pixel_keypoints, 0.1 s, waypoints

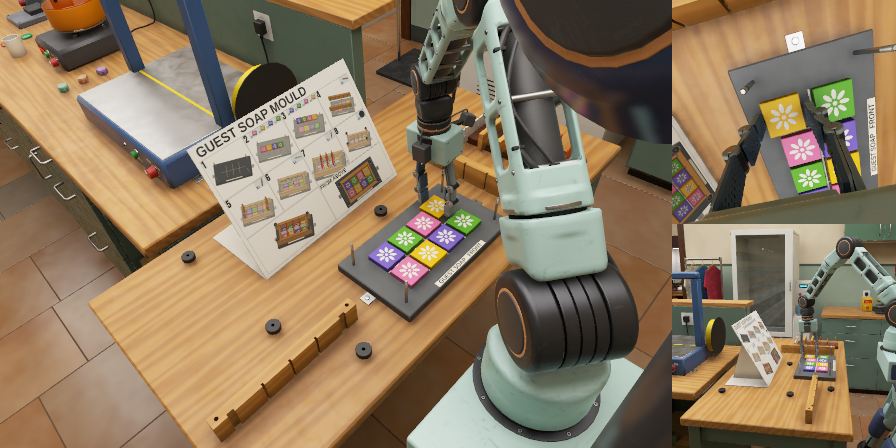R 216 -51 1054, 16 74 65, 68 40 -61, 58. Base. Camera 774, -10 -70 -70

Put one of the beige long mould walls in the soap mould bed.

R598394497587456495617473492 B500500500
